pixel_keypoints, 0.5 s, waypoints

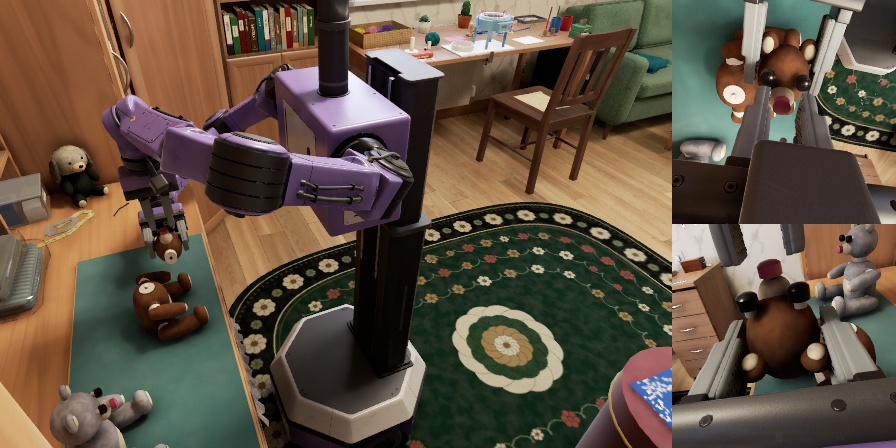R -351 47 930, 40 56 -73, -92 24 -32, 57. L -350 -8 888, -1 79 61, 91 -25 33, 24. Base. Camera 757, 0 -79 -61

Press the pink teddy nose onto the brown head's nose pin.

R318469477344527502310532491 L311418421350493436303510419 B500500500
